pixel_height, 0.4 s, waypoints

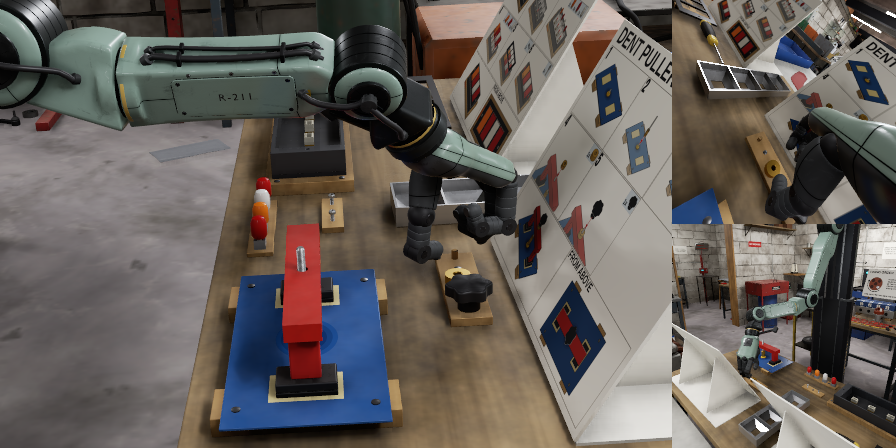R 110 487 1039, 1 100 0, 83 0 56, 29, tips 22 23 129, 22 89 131, 8 52 90, -13 48 80. Camera 534, -2 39 92, 100 5 0

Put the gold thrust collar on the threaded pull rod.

R458276017500500500494t501504499i500495499m500500499r500500499
